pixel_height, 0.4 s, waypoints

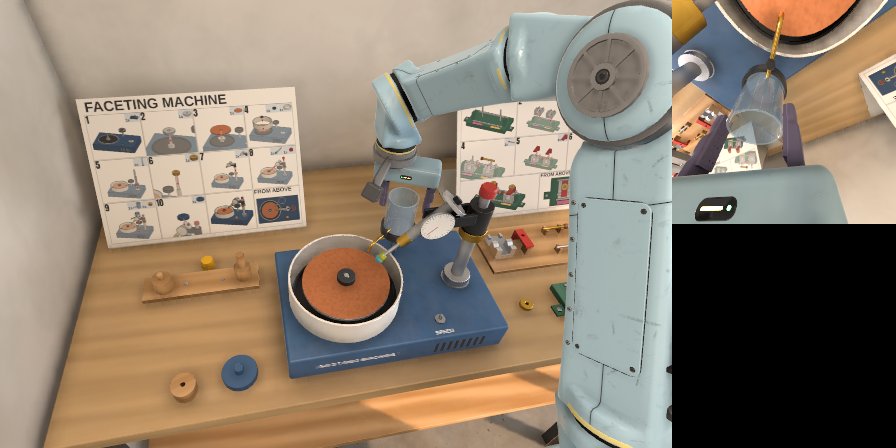R 108 492 555, 0 100 0, -97 0 22, 63. Base. Camera 690, 3 71 70, 100 -4 0

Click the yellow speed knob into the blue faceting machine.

R371182233500496500500 B500500500
